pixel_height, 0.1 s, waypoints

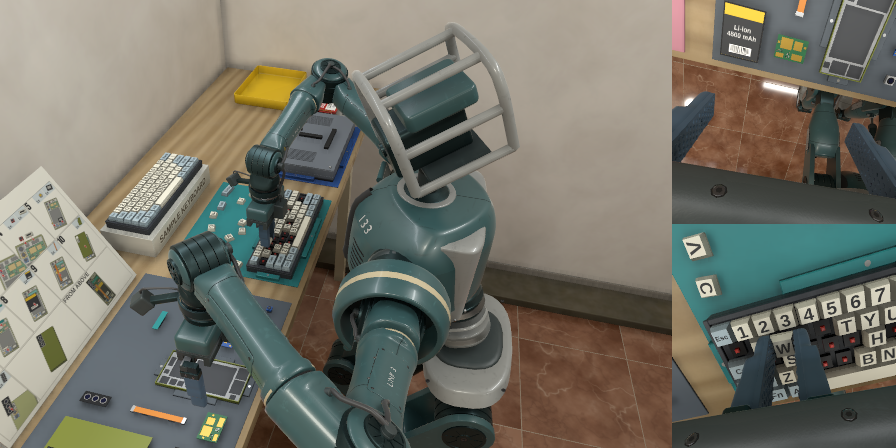R -122 835 954, 0 100 1, 28 0 96, 18. L -149 683 495, 0 100 0, 22 0 98, 110. Base. Camera 887, 3 64 77, 100 -4 0

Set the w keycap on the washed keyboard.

R268239049500495499496 L215363205 B500500500
